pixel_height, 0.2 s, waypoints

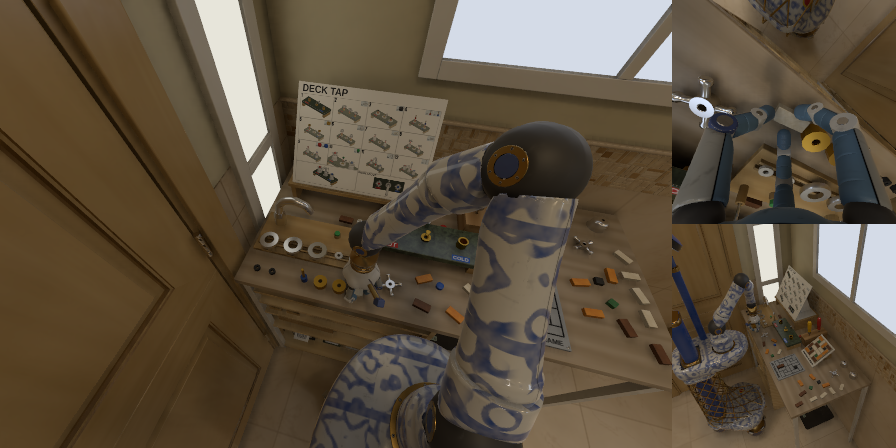R 63 728 322, 0 100 0, -99 0 12, 27, tips 0 -21 147, 19 11 147, -19 11 147. Base. Camera 751, 0 80 60, 100 0 0

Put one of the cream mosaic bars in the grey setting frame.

R358289023500500500490t500506500i496498500m505497500 B500500500
